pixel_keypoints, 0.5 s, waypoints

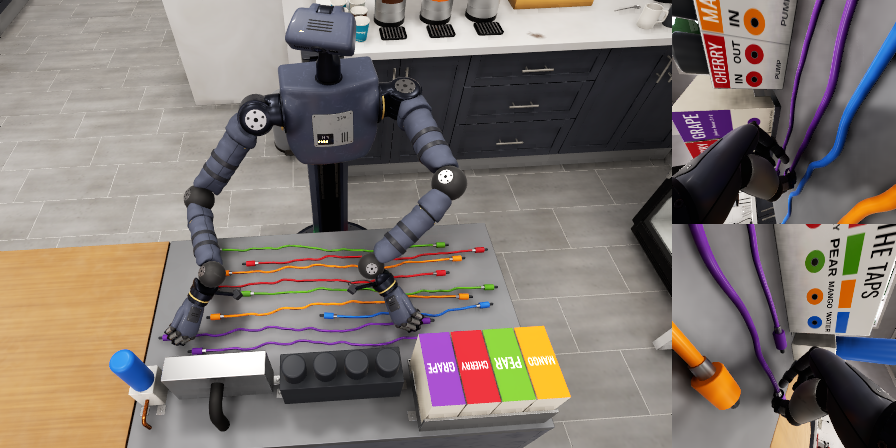R -457 320 1251, -69 48 54, 7 79 -61, 6, tips 15 32 124, 15 61 125, 6 44 74, -10 40 66, -21 39 59. L 232 283 1263, 72 40 57, -6 -79 62, 6, tips 15 -32 124, 15 -62 126, 6 -44 74, -10 -40 66, -21 -39 60. Base. Camera 2052, -2 -62 -79

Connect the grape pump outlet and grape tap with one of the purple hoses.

R362643501342656504340674500t500500500i500501500m500500500r500500500l500500500 L552627502578636504579652500t500500500i500499500m500500499r500500500l500500500 B500500500
